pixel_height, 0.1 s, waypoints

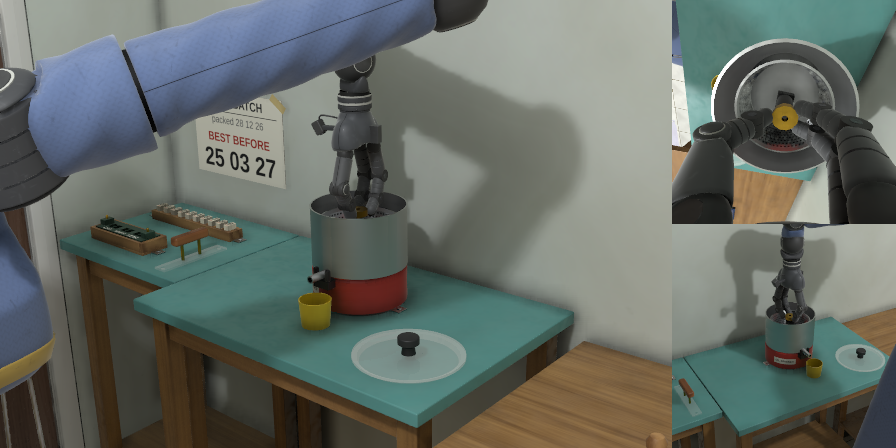R 23 503 1599, 0 100 -1, 53 1 85, 25, tips 0 -25 177, 15 22 177, -15 22 178. Camera 684, -1 32 95, 100 3 0

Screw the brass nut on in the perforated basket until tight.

R357205180500531500504t500497500i500502500m500502500
